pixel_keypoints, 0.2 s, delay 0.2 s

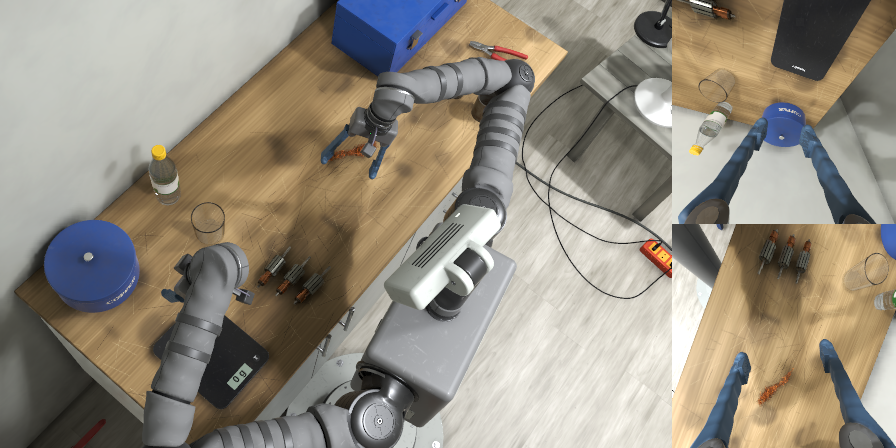R 31 -140 1729, -36 53 77, -93 -27 -25, 105. L -313 117 1497, -46 16 87, -50 77 -40, 50. Camera 1688, 10 -43 -90

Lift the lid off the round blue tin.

R552333564543407542508353567 L329573541293588532314549531
